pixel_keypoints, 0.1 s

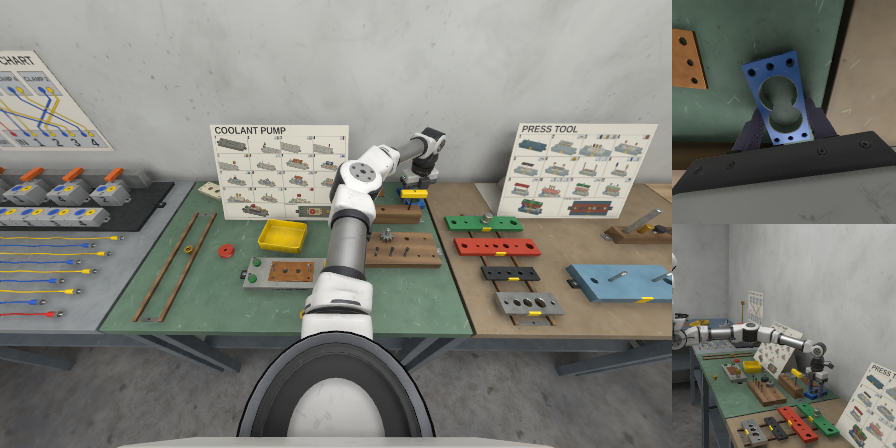R 280 -96 827, 0 66 75, 97 -18 16, 55. Base. Head 0 49. Camera 575, 0 -66 -75

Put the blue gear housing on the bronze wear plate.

R583415490566460492582455490 B500500500
